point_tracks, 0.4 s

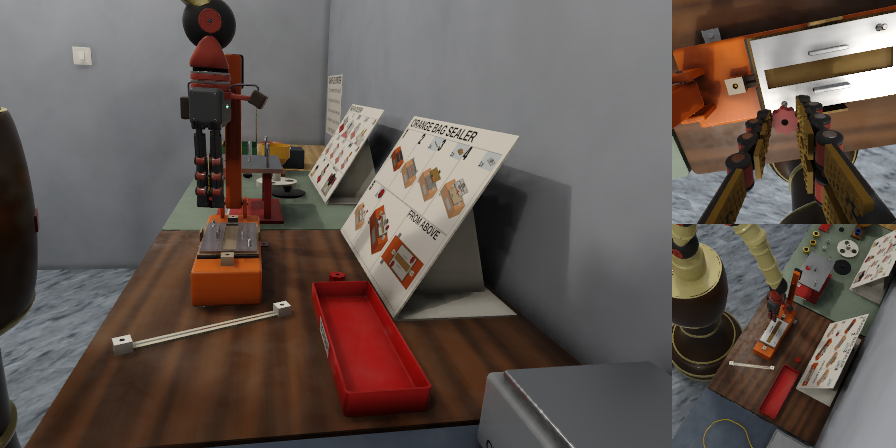R -217 -53 815, -5 96 28, 3 28 -96, 23. Base. Camera 312, 5 -96 -28
0: (210.5, 123.2, 0.782)
1: (214.5, 190.1, 0.836)
2: (209.1, 195.5, 0.794)
base: (0.000, 0.000, 0.000)

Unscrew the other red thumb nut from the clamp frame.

0: (214.4, 115.3, 0.775)
1: (218.3, 183.6, 0.826)
2: (212.9, 188.0, 0.790)
